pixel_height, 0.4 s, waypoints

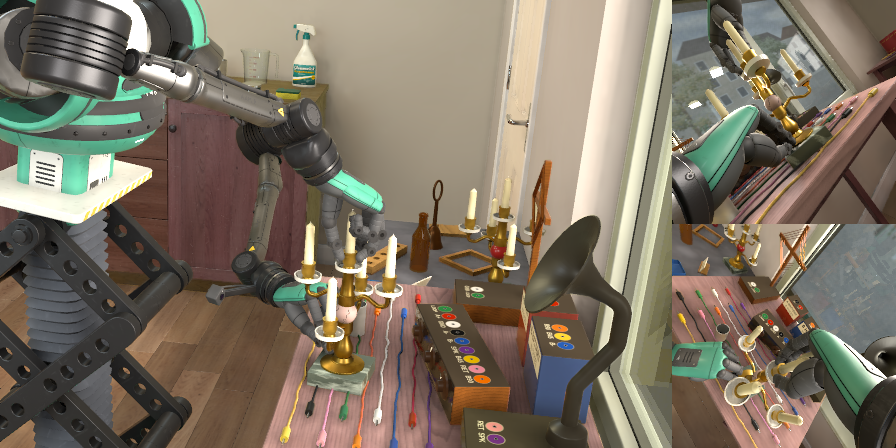R 45 430 1141, -1 100 0, 93 1 38, 13, tips 15 32 124, 24 60 125, 6 61 125, -10 40 61, -21 40 55. L 27 600 1179, 53 64 -55, -44 77 46, 0, tips 16 -45 123, 25 -50 126, 6 -48 125, -10 -42 60, -22 -40 55. Base. Camera 703, 2 32 95, 100 -6 0

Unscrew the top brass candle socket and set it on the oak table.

R349251273501435500487t501512496i499494498m500493497r500501496l500501497 L330345101500500500500t499499499i498506498m500503498l500500500 B500500500
